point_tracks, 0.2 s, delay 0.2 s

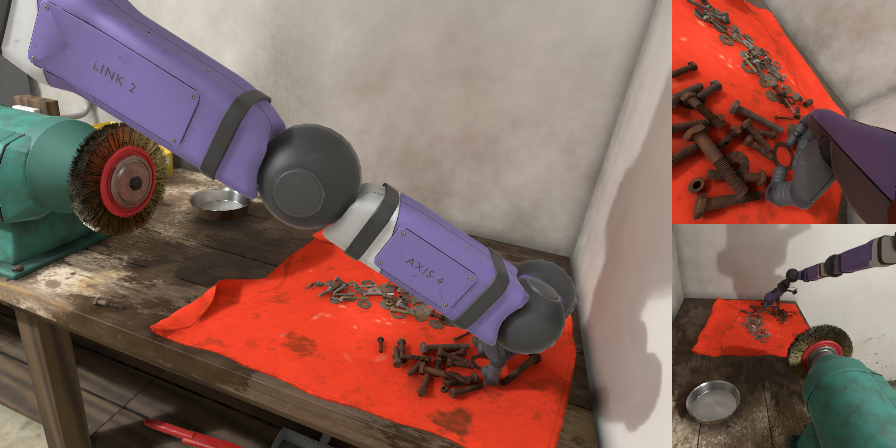R 229 220 705, -1 92 40, 14 -39 91, 15, tips 17 24 105, 17 72 105, 7 36 87, -9 31 78, -18 32 70. Base. Camera 467, 8 -91 -41
0: (495.0, 299.4, 0.658)
1: (485.2, 373.5, 0.689)
2: (481.8, 358.2, 0.721)
3: (0.017, 0.024, 0.105)
4: (0.017, 0.072, 0.105)
5: (0.007, 0.036, 0.087)
6: (-0.009, 0.031, 0.078)
7: (-0.018, 0.032, 0.070)
base: (0.000, 0.000, 0.000)

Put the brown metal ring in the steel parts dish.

0: (495.0, 296.4, 0.656)
1: (484.3, 367.6, 0.694)
2: (482.3, 359.0, 0.712)
3: (0.018, 0.028, 0.103)
4: (0.018, 0.067, 0.104)
5: (0.007, 0.033, 0.080)
6: (-0.008, 0.029, 0.071)
7: (-0.016, 0.030, 0.063)
